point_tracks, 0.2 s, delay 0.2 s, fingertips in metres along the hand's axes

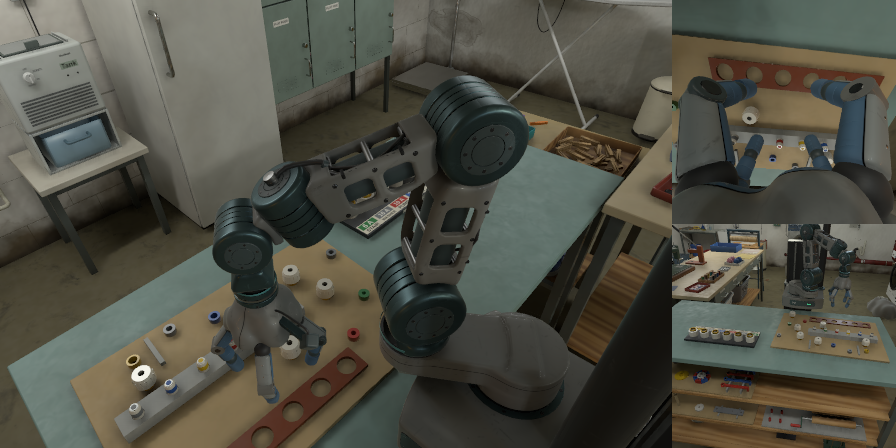R -98 214 700, 5 76 64, -100 8 -2, 96, tips 0 -58 157, 57 0 157, 0 57 157, -57 0 157. Base. Camera 771, -4 -77 -64
0: (260.7, 310.0, 0.623)
1: (309.2, 355.5, 0.701)
2: (236.0, 361.6, 0.699)
3 thumb: (0.000, -0.058, 0.157)
4 index: (0.057, 0.000, 0.157)
5 middle: (0.000, 0.057, 0.157)
6 ring: (-0.057, 0.000, 0.157)
base: (0.000, 0.000, 0.000)

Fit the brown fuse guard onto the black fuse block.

0: (257.8, 349.3, 0.634)
1: (305.5, 393.8, 0.707)
2: (233.8, 393.2, 0.713)
3 thumb: (0.000, -0.057, 0.157)
5 middle: (0.000, 0.057, 0.158)
